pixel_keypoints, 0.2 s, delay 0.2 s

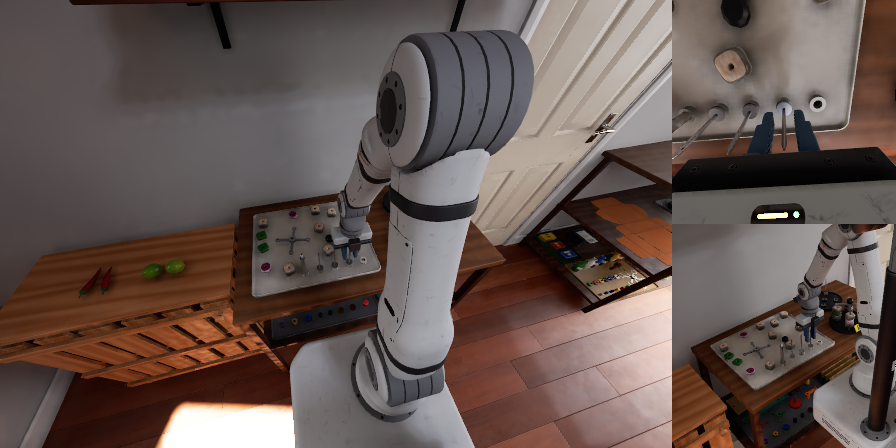R 45 98 724, 0 67 74, 97 -17 15, 24. Base. Camera 1527, 0 -67 -74

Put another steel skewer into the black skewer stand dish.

R515508500509545503516543498 B500500500
